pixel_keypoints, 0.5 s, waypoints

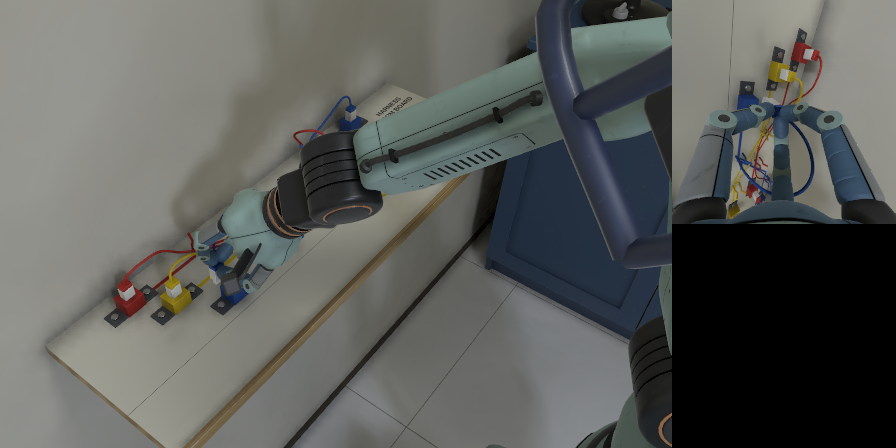R -146 38 862, -60 33 73, -43 -90 5, 7, tips 0 -21 147, 9 -2 143, -3 -2 142. Base. Camera 728, 0 -71 -70

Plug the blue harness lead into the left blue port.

R442507520397556524387529520t500501500i488500494m512497492 B500500500
